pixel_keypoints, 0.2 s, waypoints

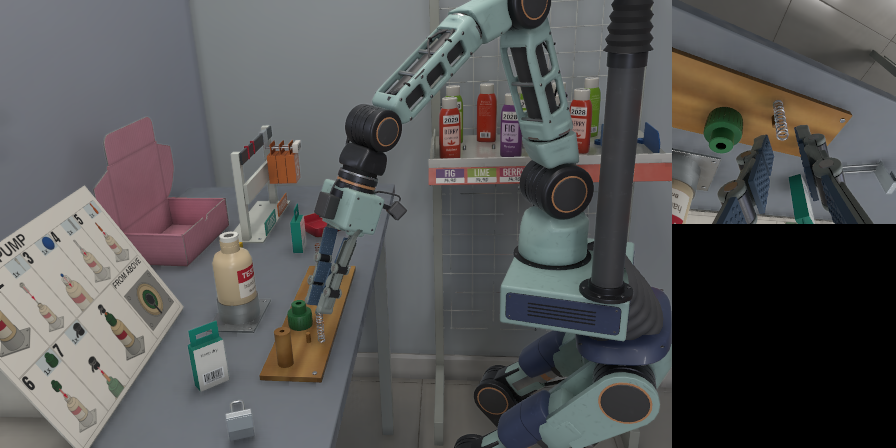R -24 116 1030, -29 95 14, 50 28 -82, 25. Base. Camera 574, -7 -93 -37

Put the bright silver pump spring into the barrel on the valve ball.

R505509501477606502490621502 B500500500
